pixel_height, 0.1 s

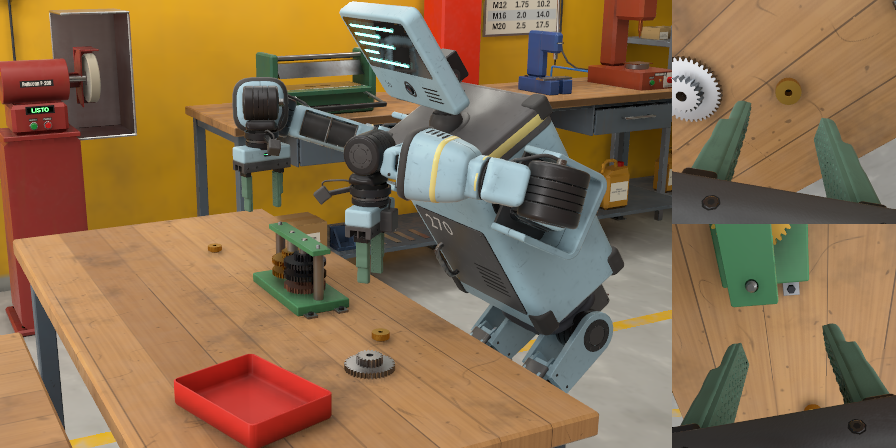R -154 482 1887, 0 100 0, -82 0 -57, 57. L 57 515 1540, 1 100 0, 41 0 91, 49. Base. Camera 643, 0 27 96, 100 0 0

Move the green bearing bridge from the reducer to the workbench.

R275205166499506500500 L366262144500517500500
